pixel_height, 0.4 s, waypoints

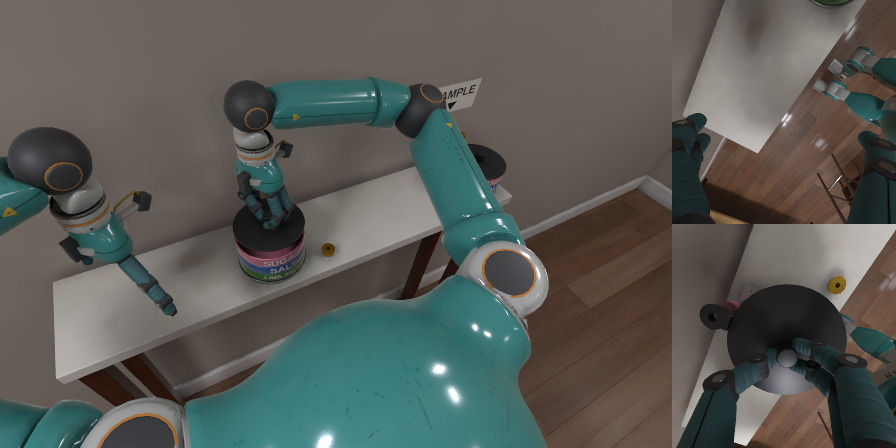R -105 524 476, 2 100 0, 86 -1 -51, 10, tips 0 -13 145, 12 16 146, -12 11 145. L -291 501 309, 0 100 -1, 85 0 -53, 126, tips 0 88 137, 12 -87 138, -12 -87 138. Base. Camera 651, 4 75 66, 100 -6 0

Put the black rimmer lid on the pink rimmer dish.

R266219117500500500490t500521489i500481492m500486494 L129281150t500500500i500500500m500500500 B500500500
